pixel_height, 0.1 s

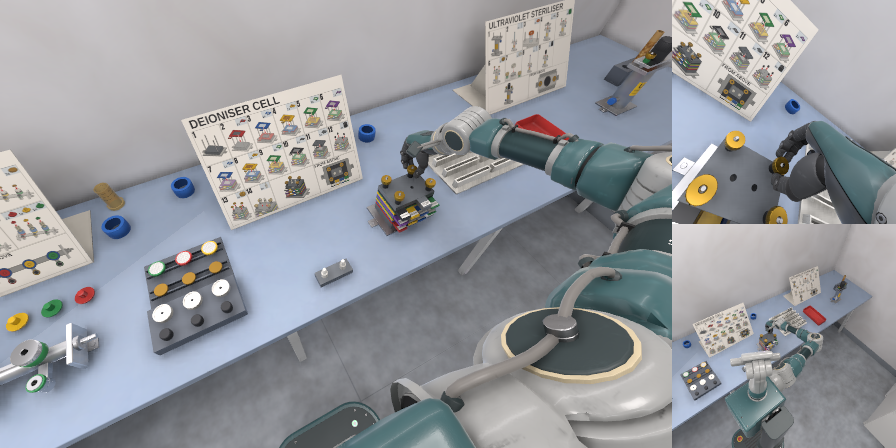R 199 581 580, 1 100 1, -39 -1 92, 22, tips 14 28 125, 24 65 125, 6 65 125, -10 40 66, -22 39 60. Base. Head -27 55. Camera 713, 0 82 57, 100 0 0

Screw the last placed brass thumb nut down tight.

R412167132500503500497t500499500i500496500m500496500r500500500l500500499 B500500500
